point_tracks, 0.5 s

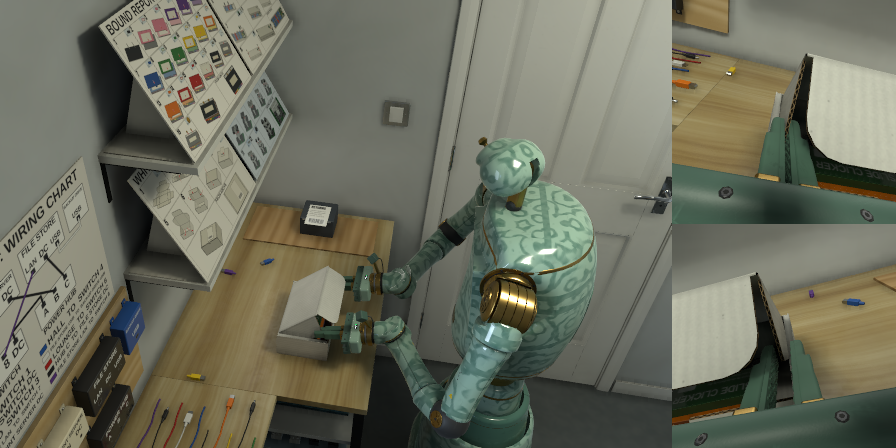R -11 180 1866, -98 2 22, 17 -58 79, 14. L -47 300 1701, -98 3 21, 15 -59 79, 2. Base. Camera 1375, 5 -79 -61
0: (370.4, 282.5, 1.839)
1: (330.3, 286.1, 1.852)
2: (332.3, 278.6, 1.879)
10: (361.0, 331.8, 1.676)
11: (318.8, 328.7, 1.710)
12: (317.5, 334.5, 1.692)
base: (0.000, 0.000, 0.000)

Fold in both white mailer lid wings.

0: (396.3, 277.5, 1.813)
1: (355.9, 285.3, 1.827)
2: (357.4, 275.2, 1.858)
10: (361.1, 331.9, 1.677)
11: (318.8, 328.9, 1.709)
12: (317.6, 334.3, 1.693)
